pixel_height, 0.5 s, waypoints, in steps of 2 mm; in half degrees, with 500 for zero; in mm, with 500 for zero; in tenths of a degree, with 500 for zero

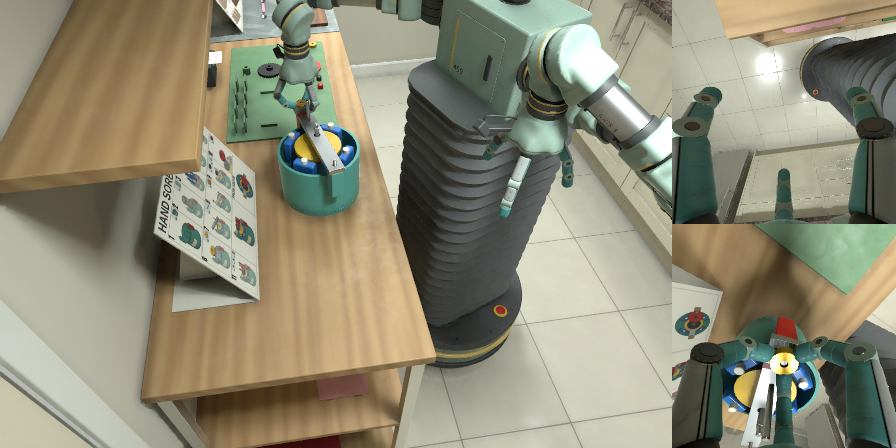R -106 725 1042, 0 100 0, 99 0 14, 24, tips 0 -20 132, 17 9 131, -17 10 131. L 308 592 617, 0 100 0, -47 0 88, 142, tips 0 82 147, 71 -41 147, -71 -41 147. Base. Camera 1780, -2 75 66, 100 3 0

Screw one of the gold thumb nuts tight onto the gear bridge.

R301106528500407500506t500497500i502502500m498502500 L518179594500500500500t500500500i500500500m500500500 B500500500
